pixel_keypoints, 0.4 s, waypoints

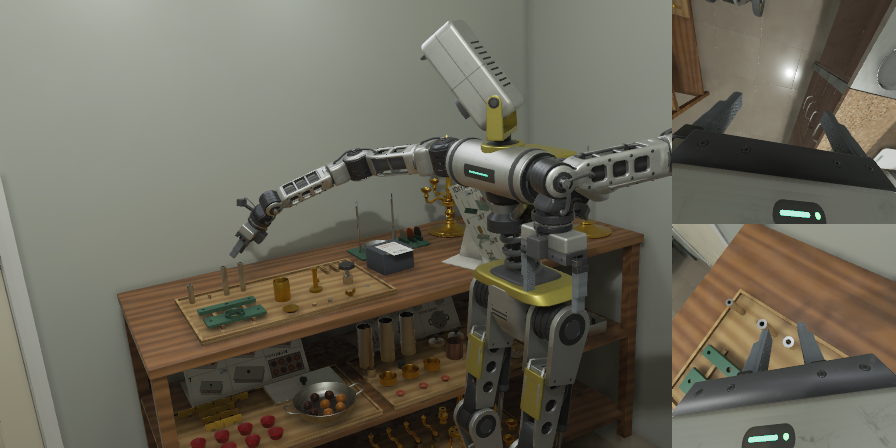R -308 85 2066, -55 71 44, 35 -29 89, 36. L 381 123 1160, 9 96 28, 42 22 -88, 110. Base. Camera 774, -9 -96 -28

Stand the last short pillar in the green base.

R420499500 L714506500 B607500501
